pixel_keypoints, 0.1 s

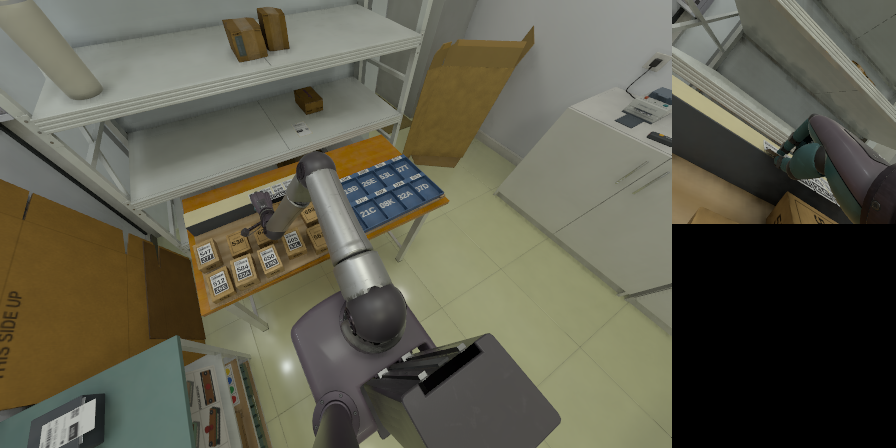R -349 -101 990, -34 -12 93, -34 -91 -24, 0, tips 15 41 125, 17 53 126, 6 43 71, -10 40 63, -21 39 57. Base. Camera 1619, 0 -56 -83

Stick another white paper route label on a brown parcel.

R419458470t500505498i501493498m500500498r500501499l500501498 B500500500
